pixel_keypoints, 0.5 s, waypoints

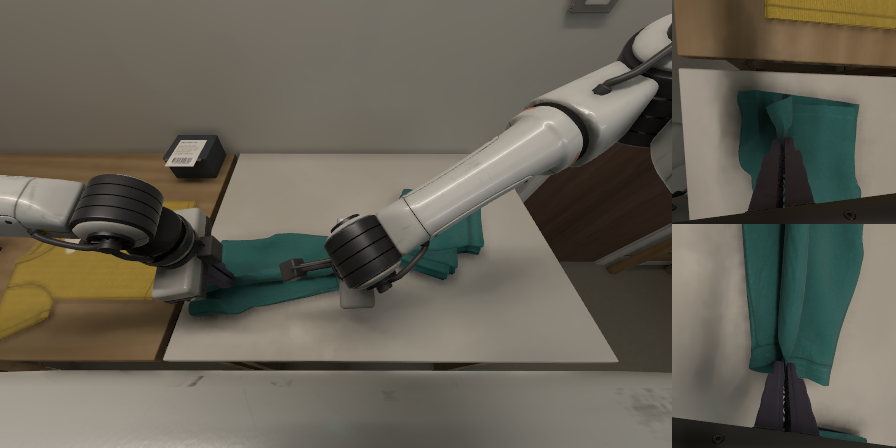R 28 89 488, 1 24 97, -4 -97 24, 3. L -219 111 468, 0 48 88, -17 -87 47, 3. Base. Head 0 54. Camera 1291, 0 -58 -81

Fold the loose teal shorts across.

R516556501514575498512550504 L358550502390569507389594496 E500500
